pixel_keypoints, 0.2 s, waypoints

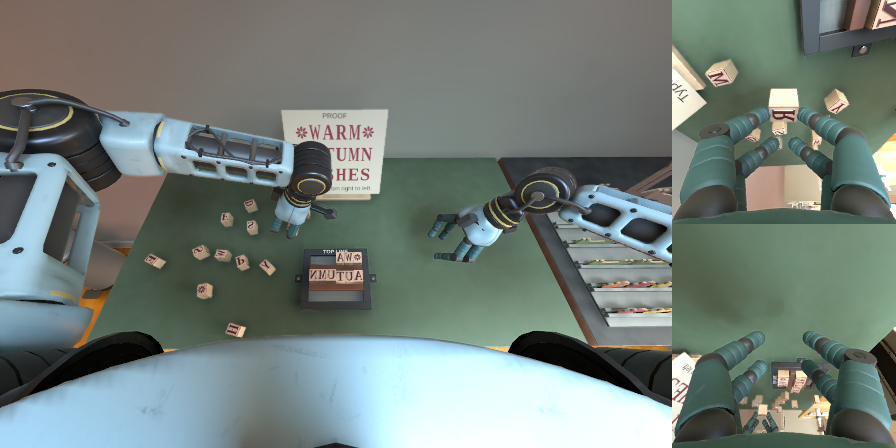R 255 50 539, -39 48 79, 7 87 -49, 38, tips 19 -27 131, 19 27 131, -19 28 131, -19 -28 131. L -125 -5 554, -39 38 84, -19 86 -48, 25, tips 19 20 131, 19 -21 131, -19 -13 128, -19 13 129. Base. Head 0 60. Camera 584, 0 -50 -87

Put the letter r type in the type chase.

R650493500601512503608549497t500500500i500500500m500499500r500501500 L491483471473527476474510465t500493498i500509497m500500500r500500500 B500500500 E501500
